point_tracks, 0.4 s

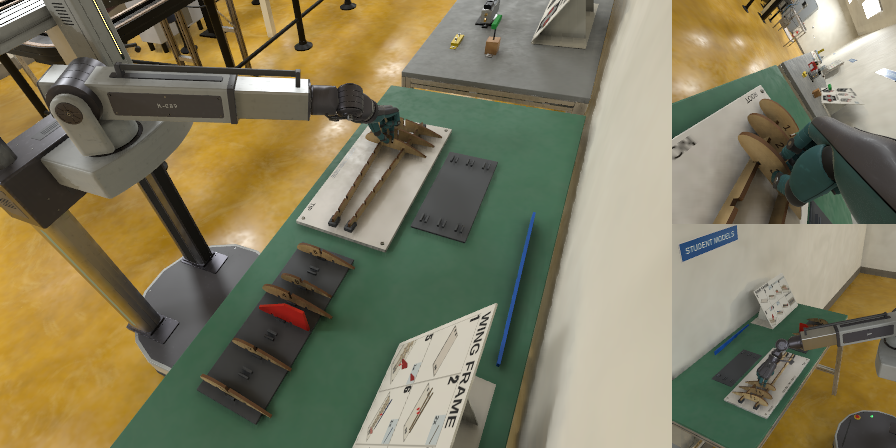R 154 -258 1227, 41 67 62, 45 -74 51, 1, tips 15 38 121, 24 54 121, 5 54 123, -8 28 64, -17 31 56. Base. Camera 794, -12 -67 -74
0: (372.5, 102.0, 1.153)
1: (385.2, 138.7, 1.222)
2: (387.9, 134.2, 1.233)
3: (0.015, 0.038, 0.121)
4: (0.024, 0.054, 0.121)
5: (0.005, 0.054, 0.123)
6: (-0.008, 0.028, 0.064)
7: (-0.017, 0.031, 0.056)
base: (0.000, 0.000, 0.000)

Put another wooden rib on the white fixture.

0: (368.9, 102.3, 1.159)
1: (384.9, 138.2, 1.222)
2: (387.5, 134.0, 1.232)
3: (0.017, 0.054, 0.114)
4: (0.022, 0.047, 0.119)
5: (0.006, 0.047, 0.119)
6: (-0.008, 0.028, 0.063)
7: (-0.017, 0.031, 0.057)
